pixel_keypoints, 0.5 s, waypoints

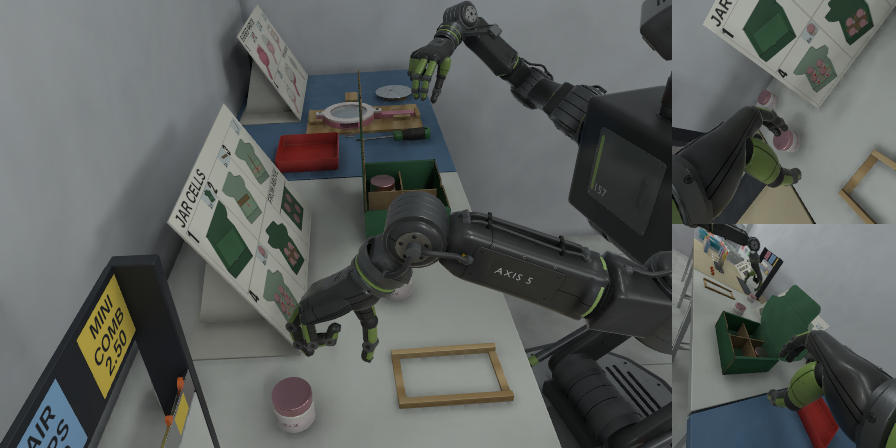R 212 -297 1223, -20 95 23, -58 8 -81, 54, tips 15 12 124, 24 81 125, 6 82 125, -10 41 66, -21 39 60. L 3 163 696, 6 89 45, 95 9 -31, 62, tips 15 -8 125, 24 -86 125, 6 -85 125, -10 -40 66, -21 -39 59. Base. Camera 1453, -7 -83 -56

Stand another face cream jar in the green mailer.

R602228500598311502582305497t500500500i500500500m500500500r500500500l500500499 L474604547479753484432708517t500500500i500500500m500500500r500500500l499500500 B500500500
